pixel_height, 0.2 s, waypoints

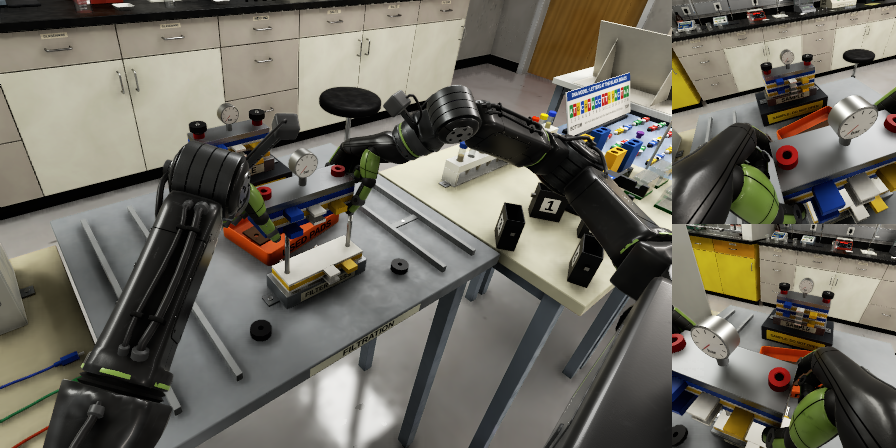R 30 394 608, -41 86 -31, -61 -1 80, 34, tips 15 13 125, 15 78 126, 6 45 63, -10 43 56, -22 42 51. L -86 391 524, 40 87 31, 61 0 -79, 35, tips 15 -12 125, 14 -78 125, 7 -45 63, -10 -42 56, -22 -42 51. Camera 564, 4 59 80, 100 -7 0

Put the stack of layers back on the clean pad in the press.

R349194164500500500485t502514499i501486498m500499500r500500500l500500500 L275219166500500500485t501485498i502514498m500501501r499501501l501501501
